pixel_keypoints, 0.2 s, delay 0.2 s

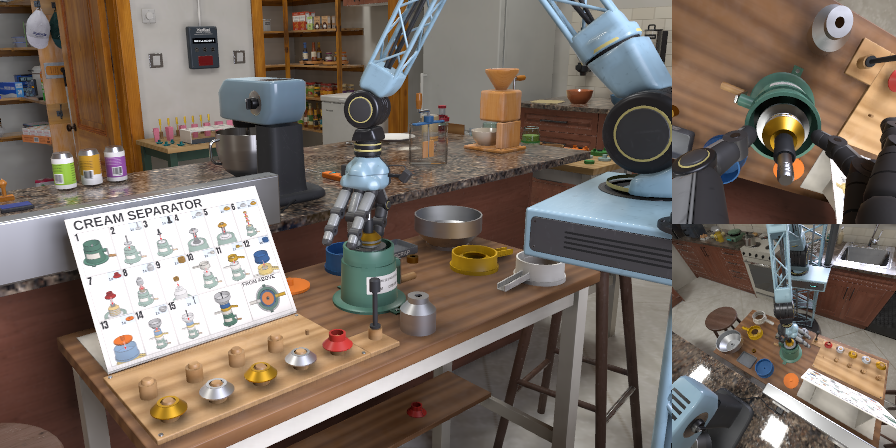R 72 21 1432, 2 97 25, -53 22 -82, 73, tips 0 -49 176, 30 122 159, 0 47 178, -30 122 159. Base. Camera 573, -3 -96 -28

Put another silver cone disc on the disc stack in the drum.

R531427498542498500519513496t500500500i500502499m500500500r500503497 B500500500
